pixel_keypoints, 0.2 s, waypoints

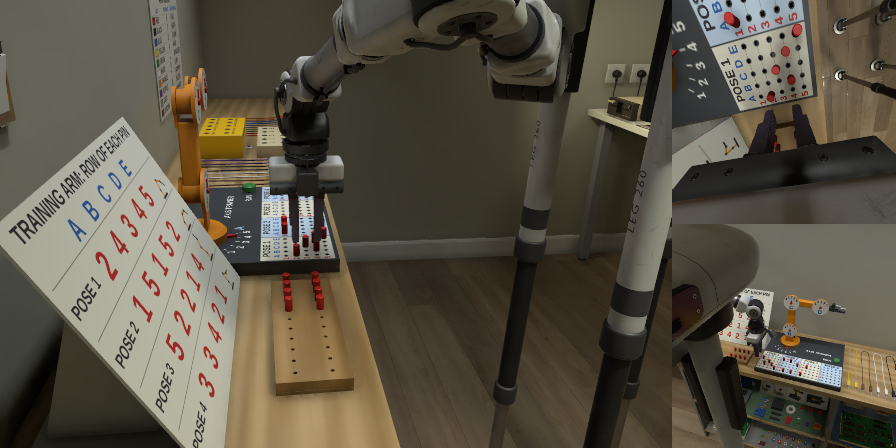R -47 14 916, -1 92 38, 99 -3 11, 24. Camera 430, 1 -93 -37

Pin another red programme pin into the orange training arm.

R473418444459532446487531446
